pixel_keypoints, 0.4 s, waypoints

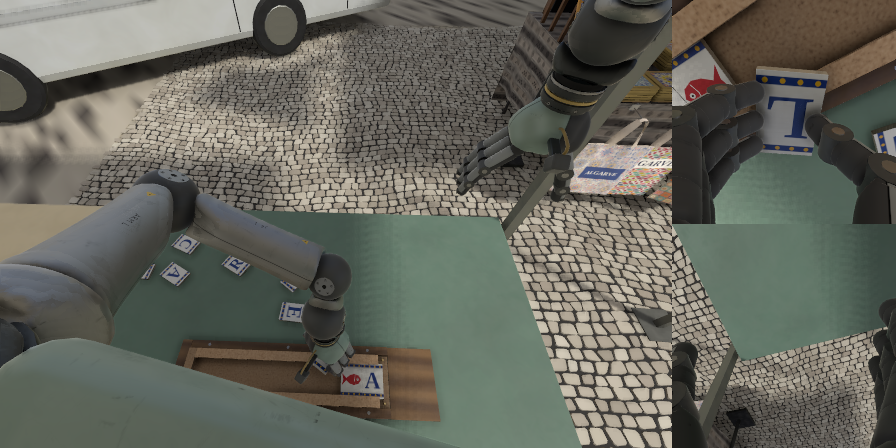R 285 -64 492, 0 60 80, -97 -19 15, 126, tips 0 -75 145, 23 74 147, 0 74 147, -23 74 147. L -21 301 704, 0 61 79, -81 -46 36, 30, tips 0 25 145, 23 -23 147, 0 -23 147, -23 -23 147. Base. Head 14 53. Camera 809, 0 -60 -80

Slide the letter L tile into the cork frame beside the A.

R715345500721452500627429500 L548692467534711462549715482t500483494i500509497m500509497r500509497 B500500500 E499500
